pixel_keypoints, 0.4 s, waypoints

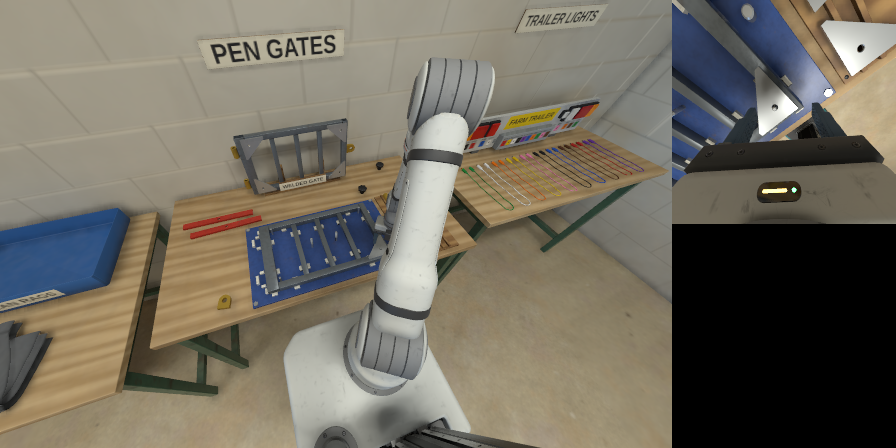R 193 74 849, 0 63 78, 95 25 -21, 79. Base. Camera 776, 0 -63 -78

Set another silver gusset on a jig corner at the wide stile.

R573490491552525468577516515 B500500500
